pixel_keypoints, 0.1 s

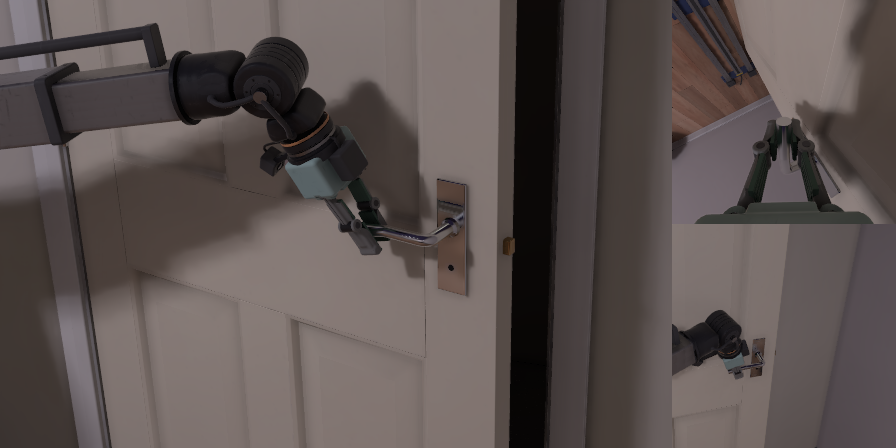R 43 14 1315, 50 77 41, 54 -64 54, 14. Camera 1469, -4 -92 -39

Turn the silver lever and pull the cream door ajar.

R485397495530525501539509495
